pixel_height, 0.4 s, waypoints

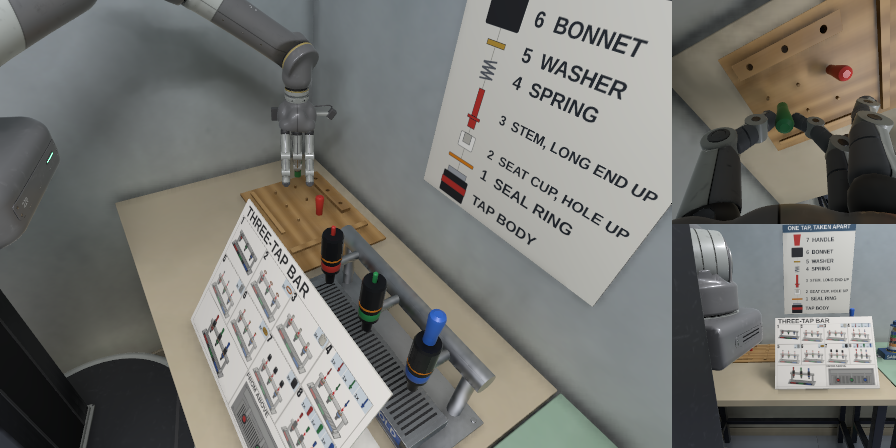R -73 585 951, 1 100 -5, 9 -5 -99, 17, tips 0 -21 175, 30 102 174, 0 19 177, -30 100 174. Camera 703, 4 65 76, 100 -6 0

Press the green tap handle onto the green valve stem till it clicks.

R304159174500481501485t500512495i500506496m500482492r500496501
